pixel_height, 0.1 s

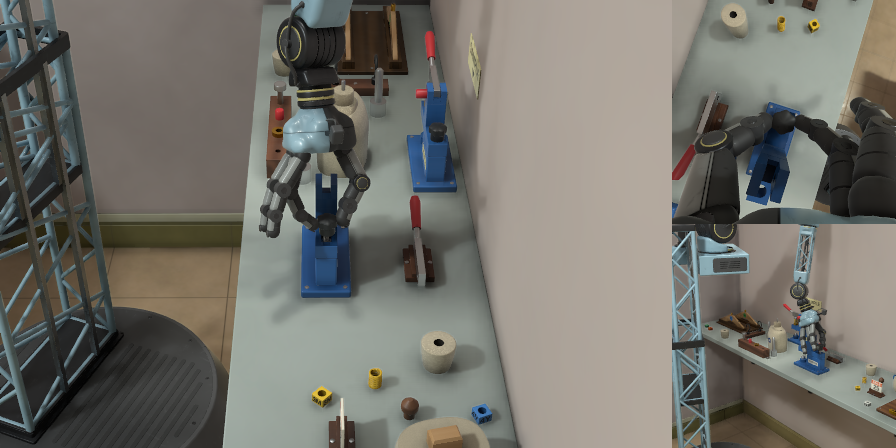R -6 990 1311, 9 88 -46, -96 -4 -27, 27, tips 0 -27 175, 30 95 176, 0 23 178, -30 94 176. Base. Camera 1136, 1 61 79, 100 -1 0

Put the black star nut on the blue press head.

R325217140500500500485t500507498i500500500m500489496r500500500
